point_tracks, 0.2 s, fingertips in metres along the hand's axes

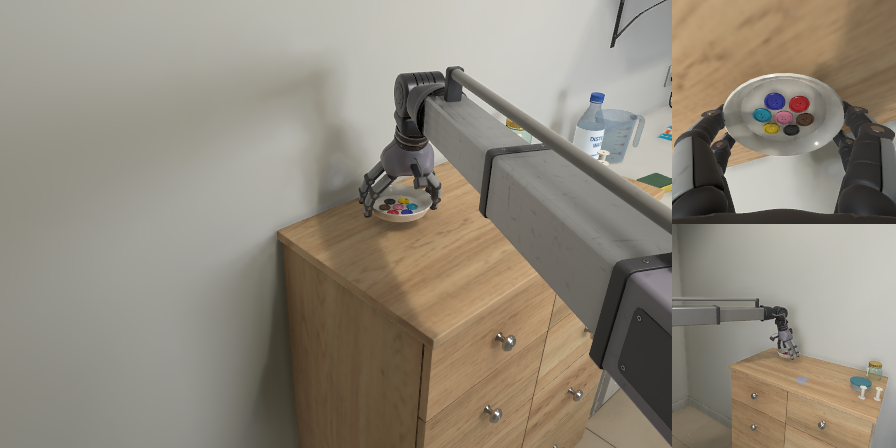R 122 -45 1084, -6 67 74, -98 12 -18, 115, tips 18 -65 147, 18 65 147, -18 67 147, -18 -68 147. Camera 1424, -2 -86 -51
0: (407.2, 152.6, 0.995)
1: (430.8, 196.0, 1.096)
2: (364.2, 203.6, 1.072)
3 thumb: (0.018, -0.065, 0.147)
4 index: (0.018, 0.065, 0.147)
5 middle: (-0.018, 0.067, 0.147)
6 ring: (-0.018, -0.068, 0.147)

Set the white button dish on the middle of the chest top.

0: (434.1, 149.1, 1.005)
1: (452.9, 193.4, 1.102)
2: (393.7, 198.5, 1.086)
3 thumb: (0.018, -0.057, 0.149)
4 index: (0.018, 0.052, 0.150)
5 middle: (-0.018, 0.052, 0.150)
6 ring: (-0.018, -0.052, 0.151)
